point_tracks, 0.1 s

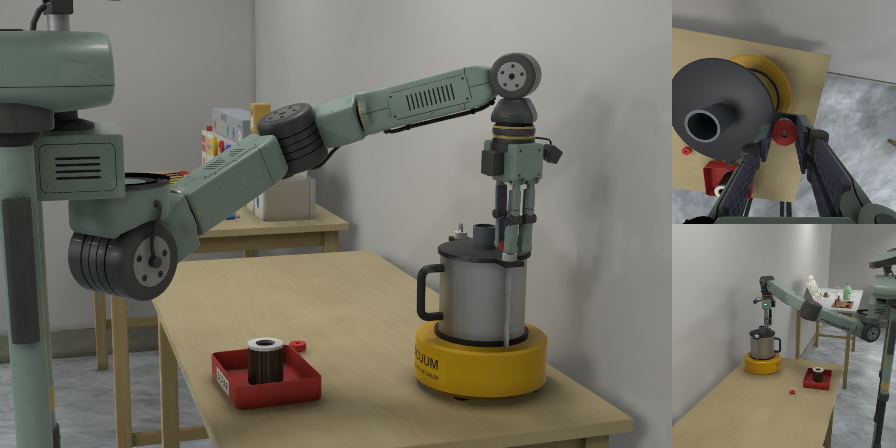R 266 21 1482, 0 98 19, 43 17 -89, 29. Base. Camera 557, 0 -98 -19
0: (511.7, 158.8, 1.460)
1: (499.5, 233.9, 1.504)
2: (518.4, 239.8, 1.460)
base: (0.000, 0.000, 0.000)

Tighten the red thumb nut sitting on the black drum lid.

0: (511.6, 159.5, 1.460)
1: (507.8, 234.6, 1.504)
2: (509.8, 240.4, 1.461)
